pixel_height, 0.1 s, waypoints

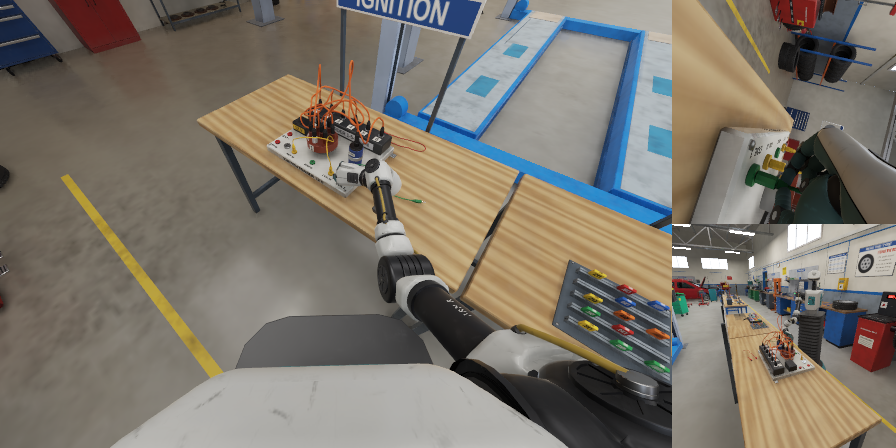R 31 595 629, -9 47 88, -100 -1 -10, 0, tips 18 37 106, 19 53 107, 7 45 63, -10 41 56, -22 41 51. Base. Head -1 55. Camera 664, 0 83 55, 100 0 0

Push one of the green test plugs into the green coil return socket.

R343173062499500499500t502517490i504484489m500500500r499501499l501499500 B500500500 E498500
